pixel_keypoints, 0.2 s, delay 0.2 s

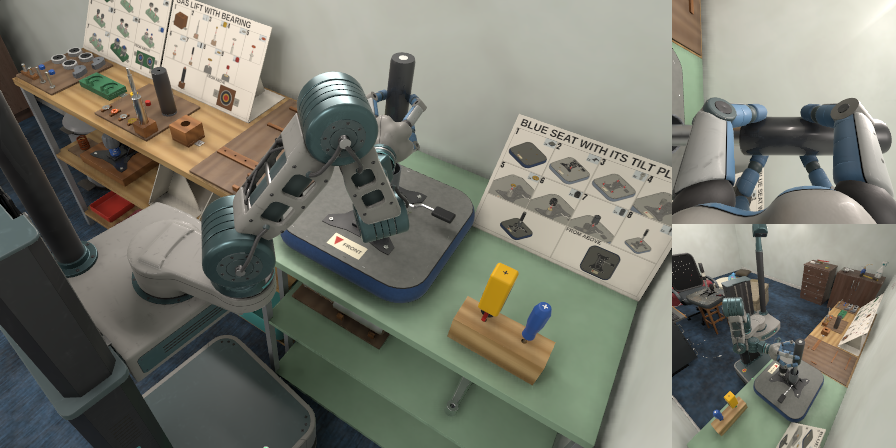R 129 -240 1038, 26 -69 68, 70 -35 -63, 67, tips 0 -43 156, 43 0 157, 0 43 157, -43 0 157. Base. Camera 921, 2 -69 -72

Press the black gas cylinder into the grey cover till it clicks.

R545403528544365521569342531t500530489i455498476m500455477r545498478 B500500500
